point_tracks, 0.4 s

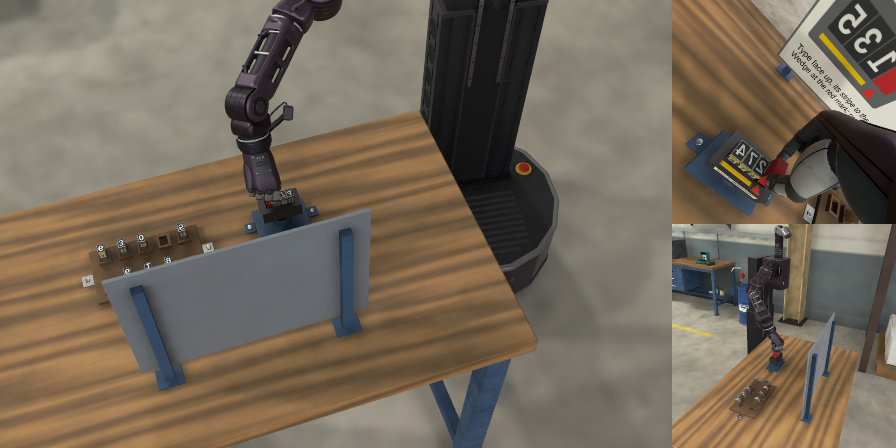R -129 -58 1704, -5 45 89, 31 86 -41, 7, tips 13 25 104, 13 53 105, 6 38 52, -8 36 47, -18 35 43. Base. Camera 1461, -1 -58 -82
0: (267.9, 162.0, 1.597)
1: (266.9, 187.4, 1.710)
2: (270.9, 199.2, 1.698)
3: (0.013, 0.025, 0.104)
4: (0.013, 0.053, 0.105)
5: (0.006, 0.038, 0.052)
6: (-0.008, 0.036, 0.047)
7: (-0.018, 0.035, 0.043)
base: (0.000, 0.000, 0.000)

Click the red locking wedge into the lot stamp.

0: (268.0, 163.2, 1.600)
1: (268.0, 191.3, 1.711)
2: (270.8, 199.8, 1.702)
3: (0.014, 0.039, 0.100)
4: (0.015, 0.040, 0.101)
6: (-0.008, 0.035, 0.047)
